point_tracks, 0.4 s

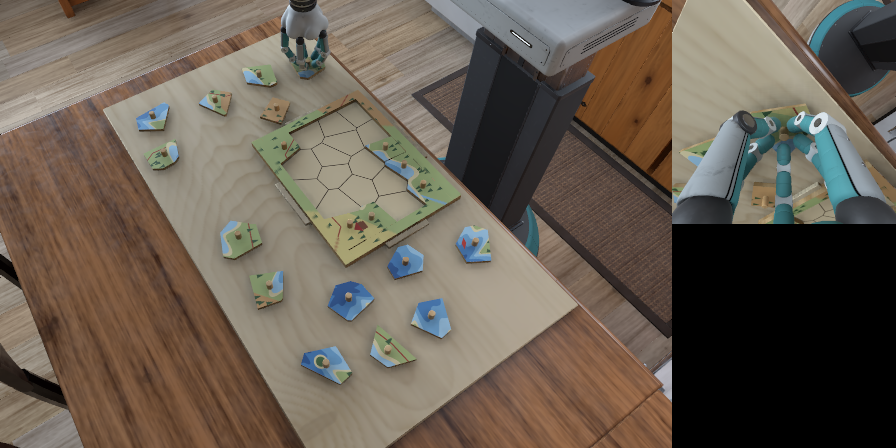R -69 -396 1275, 2 54 84, 41 77 -49, 24, tips 0 -20 146, 19 -6 147, 12 16 146, -12 16 146, -19 -6 147. Base. Camera 907, -1 -53 -85
0: (303.2, 14.9, 1.173)
1: (303.0, 52.6, 1.285)
2: (310.0, 63.9, 1.264)
3: (0.000, -0.020, 0.146)
4: (0.019, -0.006, 0.147)
5: (0.012, 0.016, 0.146)
6: (-0.012, 0.016, 0.146)
7: (-0.019, -0.006, 0.147)
base: (0.000, 0.000, 0.000)

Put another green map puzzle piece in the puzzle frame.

0: (303.8, 15.7, 1.174)
1: (303.5, 53.2, 1.287)
2: (310.5, 64.7, 1.264)
3: (0.000, -0.020, 0.147)
4: (0.018, -0.006, 0.146)
5: (0.012, 0.016, 0.147)
6: (-0.012, 0.016, 0.147)
